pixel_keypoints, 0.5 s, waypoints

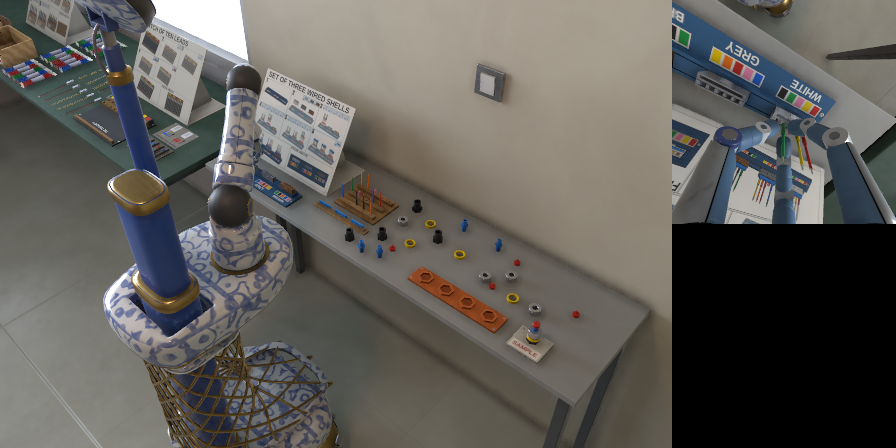R -286 -225 2192, 4 76 65, -71 -44 56, 12, tips 0 -15 147, 12 7 146, -12 7 146. Base. Camera 2099, -4 -75 -66

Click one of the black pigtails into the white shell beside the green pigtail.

R409342489419391488411385491t500500500i501501500m499501500 B500500500
